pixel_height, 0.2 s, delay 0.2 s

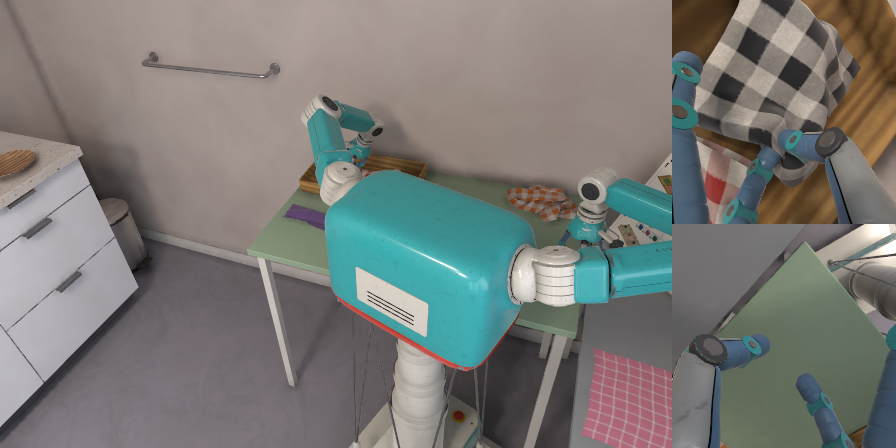R 525 908 940, -1 100 0, -91 0 41, 32, tips 0 -23 123, 96 0 108, 0 22 123, -96 0 108. L -33 1028 1633, -40 88 26, -83 -46 31, 0, tips 0 3 121, 75 0 122, 0 -10 123, -76 0 122. Base. Camera 1095, -6 62 78, 100 9 0

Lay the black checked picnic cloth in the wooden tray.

R578255187500500500499t500500500i499500500m500501500r501500500 L351168055497500496500t500472475i500500500m500542456r500500500 B500500500
